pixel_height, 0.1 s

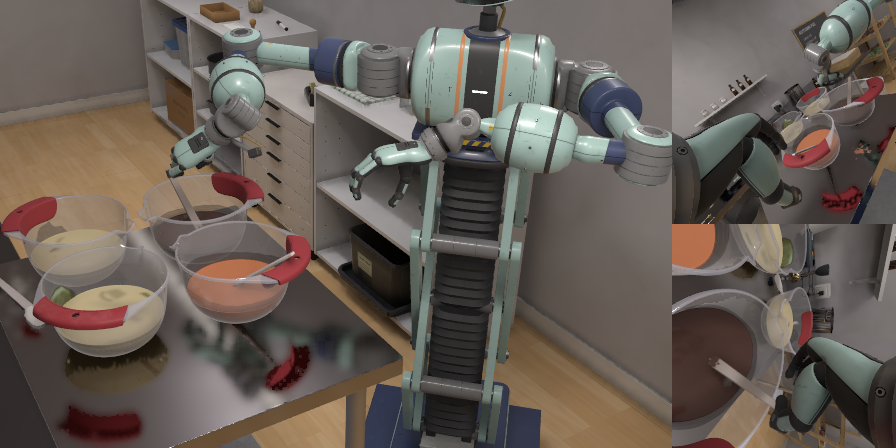R -320 793 1718, -26 70 67, -84 18 -51, 17, tips 17 24 107, 17 69 108, 6 43 74, -10 40 66. L 83 717 1451, -34 94 -3, 94 34 7, 59, tips 15 -10 124, 21 -84 126, 4 -84 125, -13 -84 122. Camera 988, 1 47 88, 100 -1 0

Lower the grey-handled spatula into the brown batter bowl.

R187155236494494500501i500500500m500500500r500500500 L374194270500500500499t500500500i500500500m500500500r500500500
